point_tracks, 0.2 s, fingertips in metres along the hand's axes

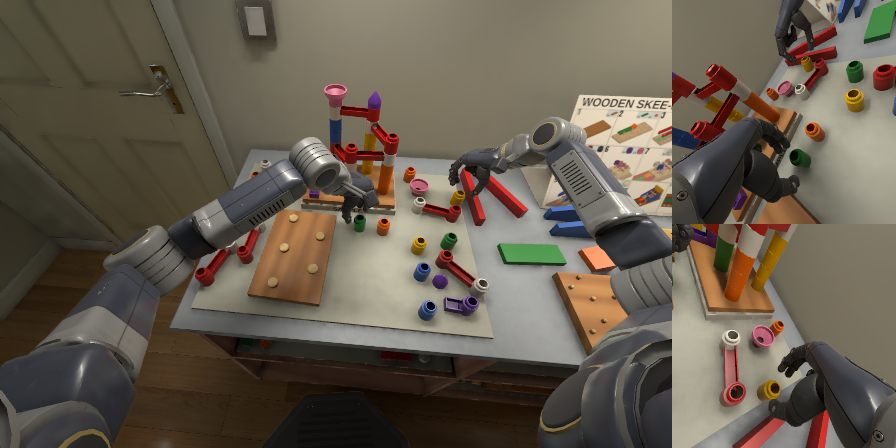R 343 -101 732, 0 62 78, -54 -66 52, 42, tips 15 18 124, 24 75 125, 7 75 125, -10 40 66, -22 39 60. L 49 -29 664, 0 63 78, -65 59 -48, 42, tips 15 -18 124, 24 -75 125, 6 -75 125, -10 -41 66, -22 -39 59. Base. Camera 1407, 0 -62 -78
0: (481.7, 148.1, 0.638)
1: (472.1, 192.4, 0.715)
2: (454.0, 178.9, 0.748)
3 thumb: (0.015, 0.018, 0.124)
4 index: (0.024, 0.075, 0.125)
5 middle: (0.007, 0.075, 0.125)
6 ring: (-0.010, 0.040, 0.066)
7 little: (-0.022, 0.039, 0.060)
10: (358.5, 173.0, 0.570)
11: (347.0, 218.3, 0.649)
12: (362.6, 203.8, 0.678)
13 thumb: (0.015, -0.018, 0.124)
14 index: (0.024, -0.075, 0.125)
15 middle: (0.006, -0.075, 0.125)
16 ring: (-0.010, -0.041, 0.066)
17 little: (-0.022, -0.039, 0.059)
base: (0.000, 0.000, 0.000)

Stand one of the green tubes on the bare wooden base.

0: (481.2, 148.1, 0.638)
1: (471.8, 192.4, 0.715)
2: (453.4, 178.8, 0.748)
6 ring: (-0.011, 0.040, 0.066)
7 little: (-0.021, 0.039, 0.060)
10: (362.9, 173.6, 0.579)
11: (351.1, 217.9, 0.659)
12: (366.9, 203.6, 0.688)
16 ring: (-0.010, -0.041, 0.065)
17 little: (-0.021, -0.039, 0.059)
